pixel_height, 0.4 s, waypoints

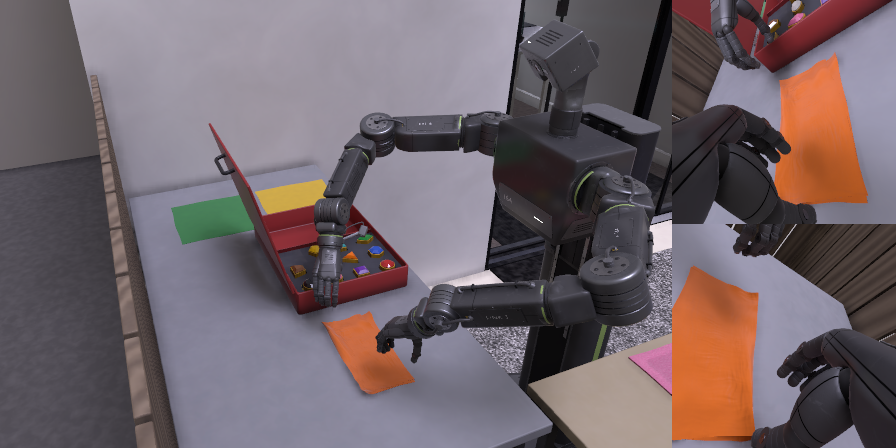R -20 849 1109, 0 100 0, -11 -1 -99, 49, tips 12 9 105, 18 70 106, 3 70 105, -11 70 102, -24 72 92. L 125 854 917, -1 100 0, 75 1 -67, 49, tips 12 -9 104, 17 -70 105, 3 -70 106, -11 -71 102, -23 -72 92. Base. Camera 951, -1 51 86, 100 2 0

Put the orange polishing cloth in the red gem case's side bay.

R346337049498444499502t500499500i500501500m500500500r500501500l500501500 L387332047500552500502t500501500i500499500m500499500r500499500l500499500 B500500500
